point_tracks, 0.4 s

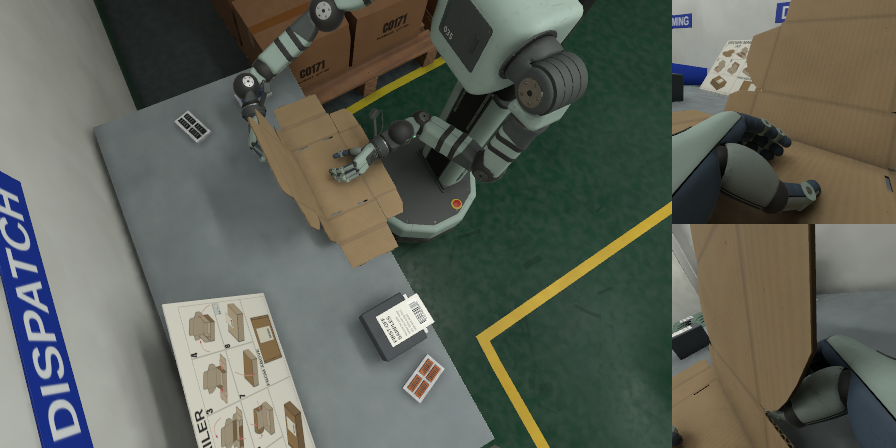R -155 -187 1019, 77 60 21, -55 79 -27, 10, tips 13 28 104, 18 51 106, 4 51 105, -10 52 102. L -1 -169 1065, -92 9 39, 17 -80 58, 45, tips 18 -14 104, 18 -71 105, 4 -71 105, -8 -74 101. Base. Camera 977, 3 -31 -95
0: (240.8, 123.9, 0.995)
1: (280.8, 149.1, 1.023)
2: (274.1, 157.5, 1.015)
3: (0.013, 0.028, 0.104)
4: (0.018, 0.051, 0.106)
5: (0.004, 0.051, 0.105)
6: (-0.010, 0.052, 0.102)
10: (375.5, 156.1, 1.018)
11: (336.5, 154.7, 1.084)
12: (332.5, 171.1, 1.046)
13: (0.018, -0.014, 0.104)
14: (0.018, -0.071, 0.105)
15: (0.004, -0.071, 0.105)
16: (-0.008, -0.074, 0.101)
base: (0.000, 0.000, 0.000)

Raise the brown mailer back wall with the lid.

0: (240.4, 96.4, 0.983)
1: (277.2, 127.9, 1.021)
2: (269.3, 135.5, 1.014)
3: (0.013, 0.028, 0.105)
5: (0.004, 0.051, 0.106)
6: (-0.010, 0.053, 0.102)
10: (377.9, 154.6, 1.005)
11: (339.2, 151.2, 1.074)
12: (333.9, 169.2, 1.035)
13: (0.013, -0.008, 0.104)
15: (0.003, -0.071, 0.105)
16: (-0.011, -0.072, 0.102)
